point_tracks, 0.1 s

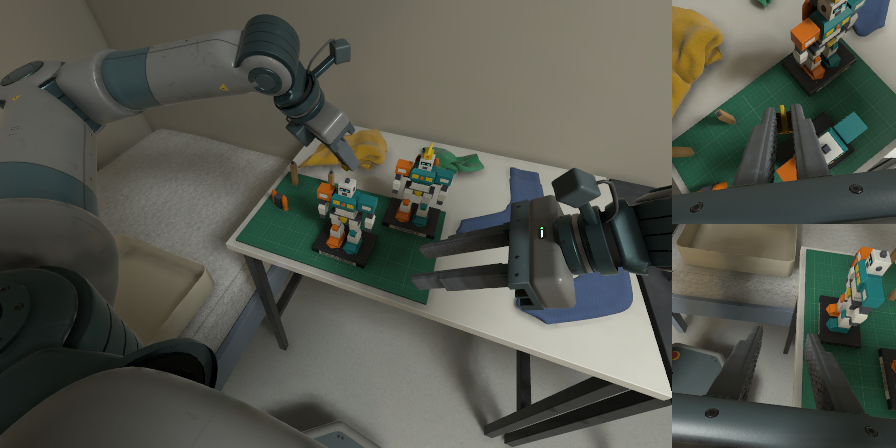R 131 60 439, -69 22 69, 39 -69 61, 47. L 25 -126 599, 42 32 85, 62 59 -52, 16. Camera 576, 0 -66 -75
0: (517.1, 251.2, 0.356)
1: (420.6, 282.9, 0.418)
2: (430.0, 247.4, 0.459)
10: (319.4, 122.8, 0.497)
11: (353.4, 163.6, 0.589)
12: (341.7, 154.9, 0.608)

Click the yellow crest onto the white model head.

0: (517.3, 251.2, 0.356)
1: (420.8, 282.9, 0.418)
2: (430.2, 247.4, 0.459)
10: (324.0, 123.8, 0.447)
11: (348.7, 159.8, 0.556)
12: (339.3, 156.5, 0.563)
